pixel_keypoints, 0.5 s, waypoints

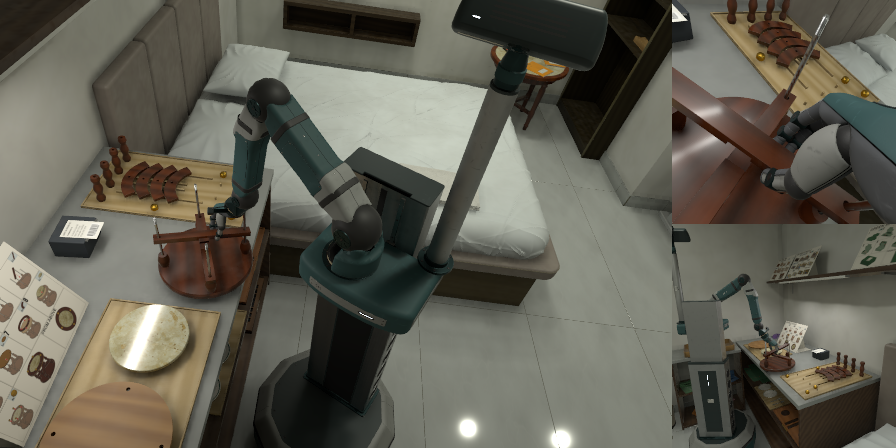R -378 28 1496, -32 83 46, -39 -56 73, 24, tips 16 27 124, 24 66 125, 6 66 125. Base. Camera 2048, 11 -70 -71

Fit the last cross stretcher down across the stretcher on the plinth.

R395472492382517505379507494t503528489i498483494m499486494 B500500500
